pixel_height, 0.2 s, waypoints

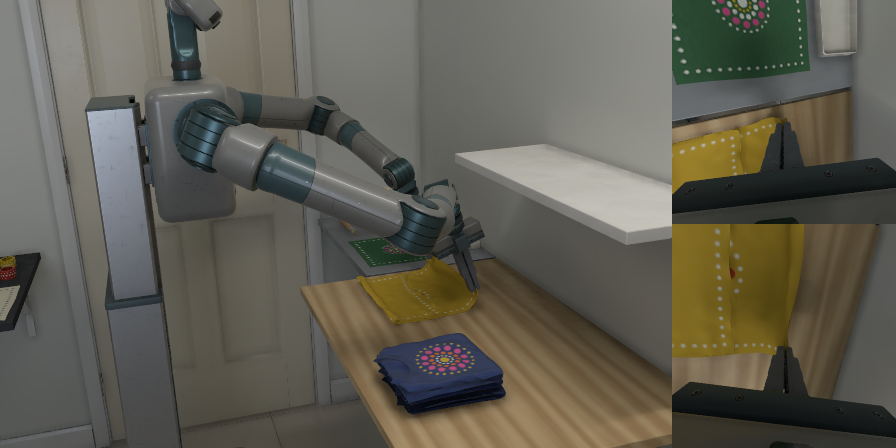R 311 704 1661, 33 94 9, 91 -34 24, 3. L 234 705 1911, 33 94 9, 91 -34 24, 2. Base. Camera 764, -1 30 95, 100 5 0

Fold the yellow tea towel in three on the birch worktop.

R467280074500500497503 L425249072501500497498 B500500500
